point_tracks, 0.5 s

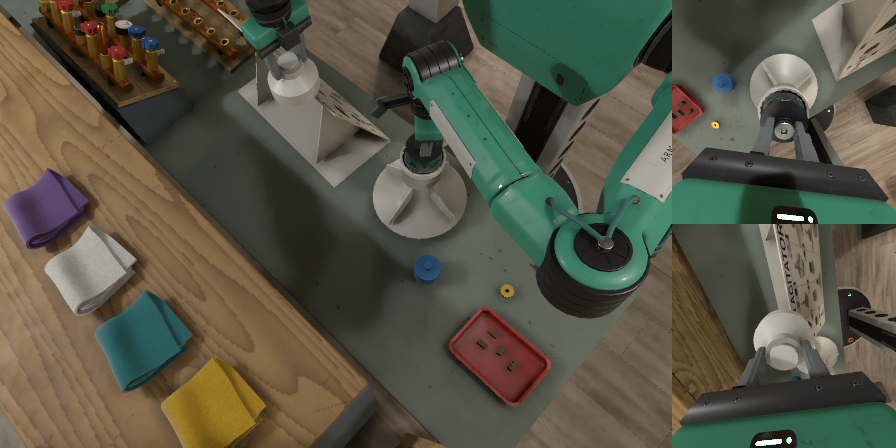R -89 -303 917, 12 38 92, 77 -61 15, 51. L 172 -158 939, 12 38 92, 1 -92 38, 29. Camera 1076, -11 -39 -92
0: (272.3, 13.0, 0.807)
1: (272.7, 73.2, 0.911)
2: (302.4, 52.0, 0.922)
10: (427.5, 103.7, 0.829)
11: (423.2, 130.6, 0.948)
12: (424.7, 152.3, 0.929)

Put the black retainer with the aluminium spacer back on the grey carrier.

0: (272.5, 12.9, 0.806)
1: (274.8, 71.7, 0.912)
2: (300.4, 53.3, 0.921)
10: (426.8, 110.6, 0.848)
11: (422.8, 138.2, 0.965)
12: (424.0, 155.3, 0.950)
